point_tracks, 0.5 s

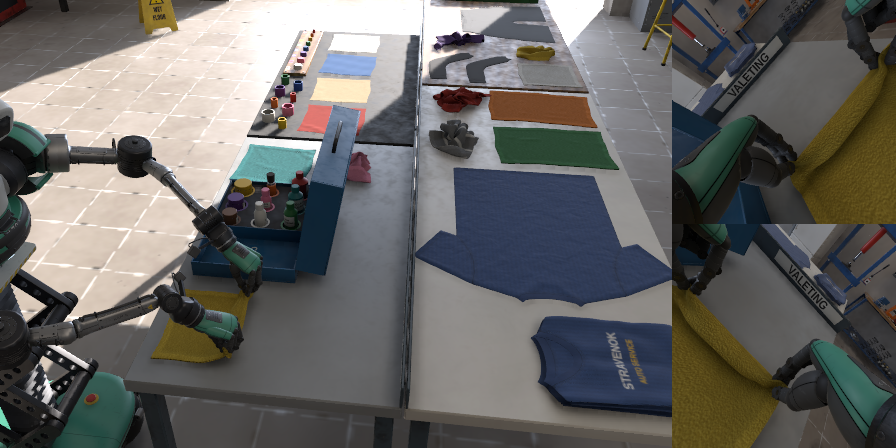R -265 299 1568, 5 80 59, 98 -14 11, 2, tips 16 35 126, 24 52 126, 8 53 126, -10 43 56, -22 42 51. L -236 178 1738, 4 82 57, -92 -20 35, 0, tips 15 -37 125, 25 -49 125, 7 -49 126, -10 -43 56, -22 -42 51. Base. Camera 2002, 0 -81 -58
0: (218.7, 310.0, 1.497)
1: (221.9, 346.3, 1.567)
2: (231.0, 344.9, 1.570)
3: (0.016, 0.035, 0.126)
4: (0.024, 0.052, 0.126)
5: (0.008, 0.053, 0.126)
6: (-0.010, 0.043, 0.056)
7: (-0.022, 0.042, 0.051)
10: (242.1, 253.8, 1.670)
11: (244.3, 288.1, 1.742)
12: (250.8, 289.8, 1.735)
13: (0.015, -0.037, 0.125)
14: (0.025, -0.049, 0.125)
15: (0.007, -0.049, 0.126)
16: (-0.010, -0.043, 0.056)
17: (-0.022, -0.042, 0.051)
base: (0.000, 0.000, 0.000)

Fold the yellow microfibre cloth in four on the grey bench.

0: (215.4, 305.8, 1.487)
1: (220.4, 342.5, 1.558)
2: (228.7, 341.0, 1.560)
3: (0.018, 0.062, 0.115)
4: (0.020, 0.038, 0.121)
5: (0.006, 0.041, 0.120)
7: (-0.021, 0.042, 0.051)
10: (239.5, 249.1, 1.663)
11: (242.9, 284.1, 1.734)
12: (249.3, 285.7, 1.727)
13: (0.018, -0.062, 0.115)
14: (0.020, -0.037, 0.120)
15: (0.005, -0.037, 0.119)
17: (-0.021, -0.041, 0.052)
